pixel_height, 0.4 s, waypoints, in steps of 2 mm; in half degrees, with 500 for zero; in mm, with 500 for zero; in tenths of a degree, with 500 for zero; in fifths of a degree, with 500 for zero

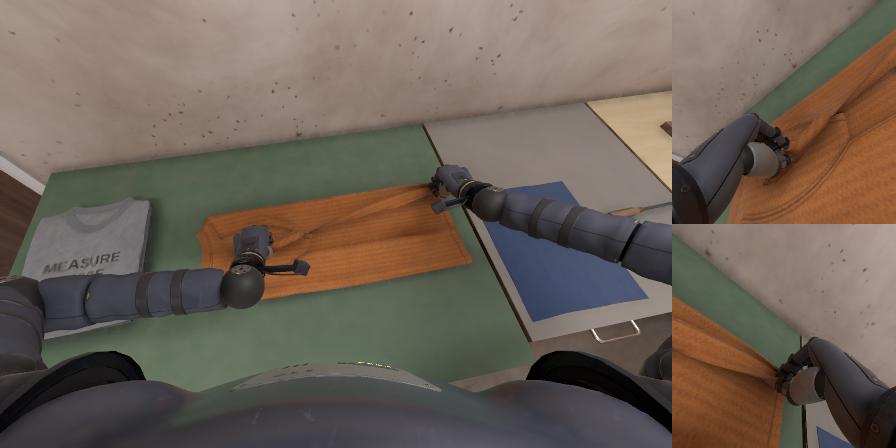R 280 633 474, -6 95 30, -17 -30 94, 0, tips 14 40 124, 19 55 127, 4 55 125, -13 54 122, -29 57 110. L -170 627 288, -4 97 23, 18 23 -96, 0, tips 16 -43 124, 22 -58 126, 3 -54 125, -13 -54 122, -29 -55 111. Base. Head 0 60. Camera 1492, 0 87 50, 100 0 0

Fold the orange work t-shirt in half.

R435191429491500498546t501476501i502523499m500523500r501522499l502522499 L267250433494497499546t499527501i499480499m501477500r500477499l502476498 B500500500
